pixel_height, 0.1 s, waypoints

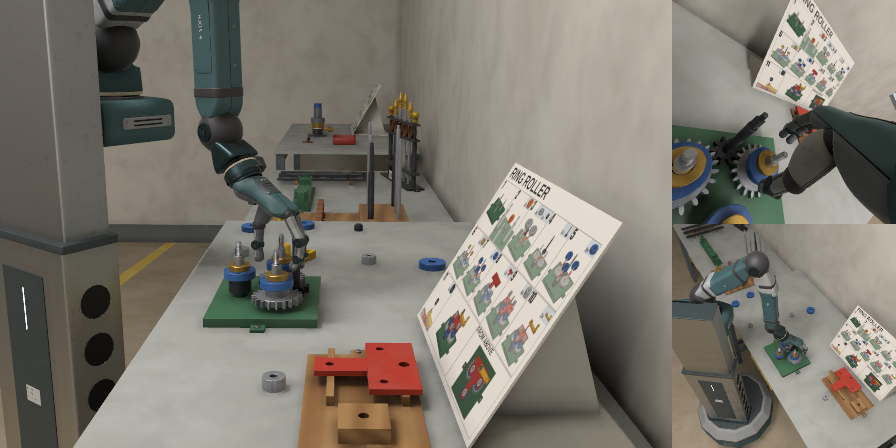R -95 335 1163, 0 100 -5, 79 -3 -61, 68, tips 15 5 125, 24 88 126, 6 89 126. Base. Camera 437, 0 23 97, 100 -1 0

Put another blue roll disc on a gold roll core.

R296206182500490501501t500500500i500500500m500500500 B501500500
